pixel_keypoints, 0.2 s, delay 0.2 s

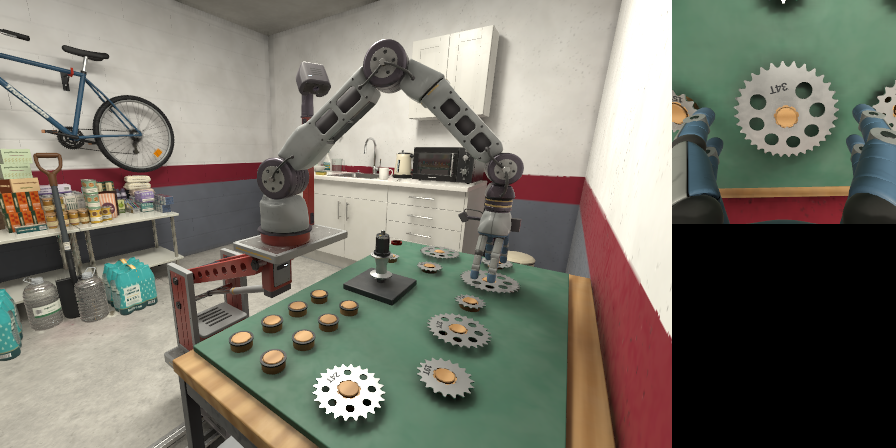R 399 111 782, -1 97 24, 61 -19 77, 126, tips 18 -80 144, 18 80 143, -18 80 143, -18 -80 143. Camera 359, 1 -97 -24

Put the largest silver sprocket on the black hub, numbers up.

R658502504649584498654556510t500501500i500500500m500500500r500500500
